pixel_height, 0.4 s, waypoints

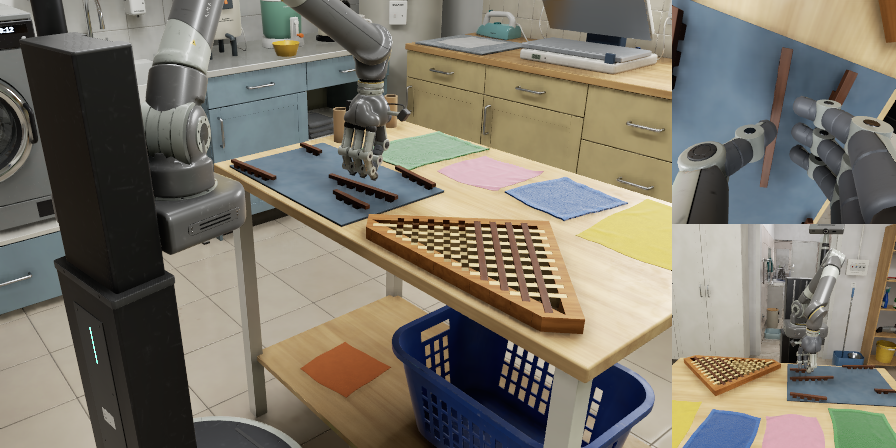R 65 533 1485, -4 100 -6, -61 -7 -79, 15, tips 0 -20 176, 30 18 178, 0 18 178, -30 18 178. Base. Camera 612, -1 42 91, 100 2 0

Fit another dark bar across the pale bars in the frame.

R359170059501515501499t500499500i500500500m500500500r500500500 B500500500
